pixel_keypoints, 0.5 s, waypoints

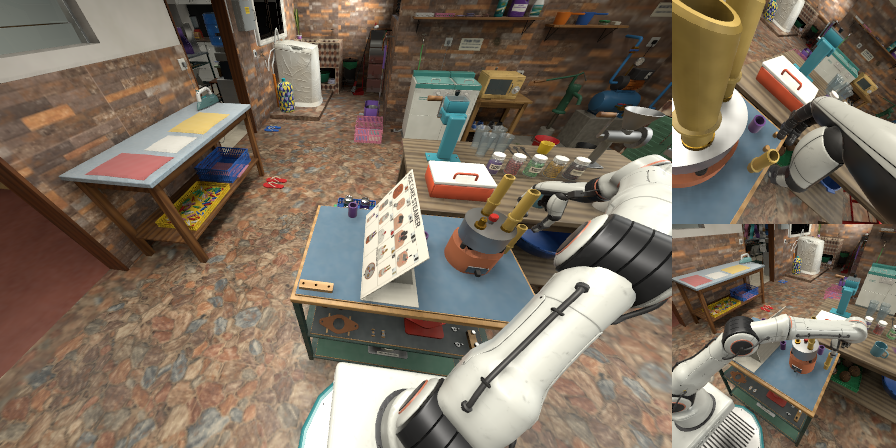R 677 -15 784, 0 71 70, -4 -70 71, 53, tips 21 29 177, 34 104 178, 9 103 178, -14 57 93, -30 56 85. Base. Camera 730, 0 -71 -71

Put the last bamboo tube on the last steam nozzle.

R708461528691509531680492519t500506500i500494500m500495500r500500500l501500500 B500500500
